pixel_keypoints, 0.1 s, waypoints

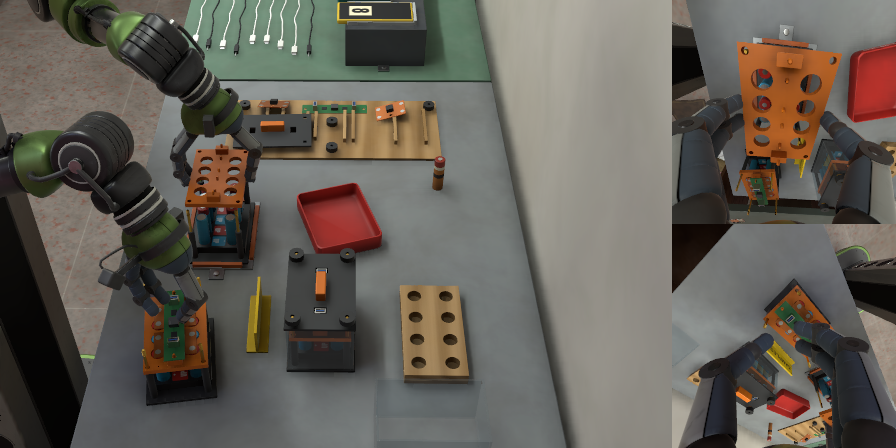R -211 104 1102, 0 72 69, -86 -35 37, 23, tips 0 -20 145, 12 19 147, -12 20 147. L -183 -79 1353, 0 73 68, 100 1 0, 81, tips 0 48 145, 12 -50 147, -12 -50 147. Base. Camera 1004, 0 -73 -69

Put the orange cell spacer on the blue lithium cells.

R320521500349630500320609501t500500500i500501500m500501500 L374341506409434506355434506t500486500i500512500m500512500 B500500500
